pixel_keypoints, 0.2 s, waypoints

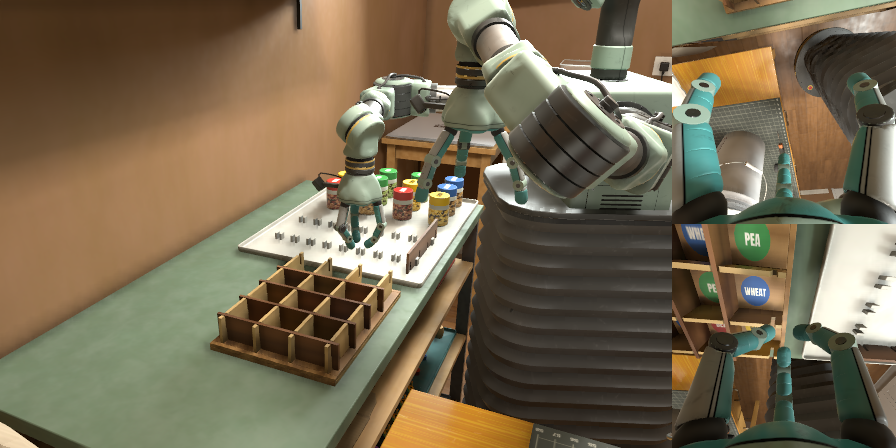R 48 34 1193, 0 93 37, 77 -24 60, 24, tips 0 -20 147, 18 10 146, -17 10 147. L 200 -58 860, 0 93 38, 7 -37 92, 142, tips 0 82 147, 71 -41 147, -71 -41 147. Base. Camera 594, 0 -93 -37

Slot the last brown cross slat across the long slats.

R535436523527516527542513518i500500500m500500500 L636323500622419500637468500 B500500500
